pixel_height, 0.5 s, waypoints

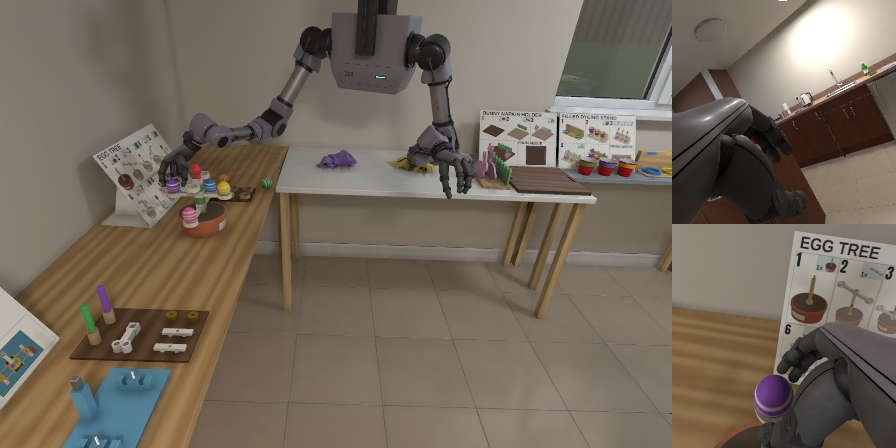R -540 561 1271, 2 88 -47, -97 14 21, 55, tips 14 12 125, 24 82 125, 5 82 125, -11 40 65, -27 38 59. L 347 438 1005, 7 77 -63, -32 62 72, 41, tips 15 -19 124, 23 -75 126, 5 -74 125, -11 -40 66, -27 -38 59. Base. Camera 733, 2 48 88, 100 -4 0

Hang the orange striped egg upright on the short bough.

R175169208501506496506t501497500i500503500m500503500r500500500l500500500 L454190295500500500501t500500500i500499500m500499500r500500500l500500500 B500500500
